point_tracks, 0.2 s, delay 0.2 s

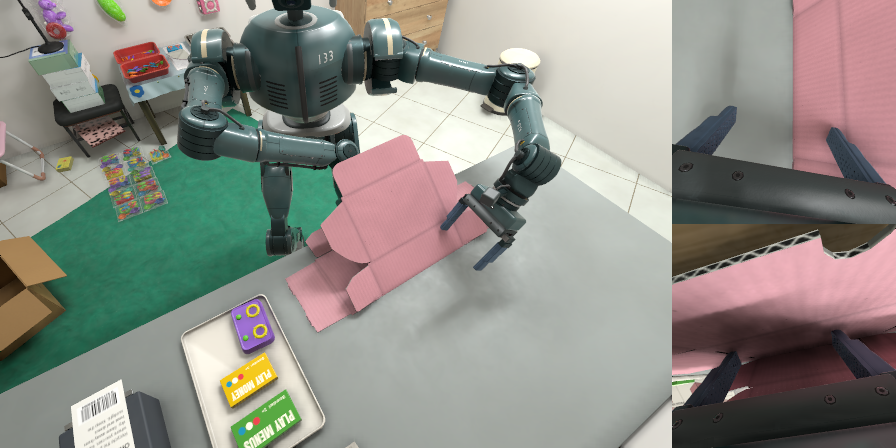R 99 33 783, 40 91 7, 87 -40 29, 110. L 273 43 718, -45 73 52, -37 -68 64, 109. Base. Camera 661, -2 -61 -79
0: (357.0, 190.0, 0.774)
1: (353.7, 248.8, 0.764)
2: (399.6, 225.8, 0.802)
10: (501.0, 200.6, 0.656)
11: (444.4, 222.9, 0.759)
12: (481.1, 265.9, 0.677)
base: (0.000, 0.000, 0.000)

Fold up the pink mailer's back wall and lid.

0: (356.8, 193.1, 0.781)
1: (352.8, 251.3, 0.775)
2: (398.2, 228.6, 0.813)
10: (515.1, 203.7, 0.647)
11: (452.7, 225.8, 0.742)
12: (492.3, 270.0, 0.658)
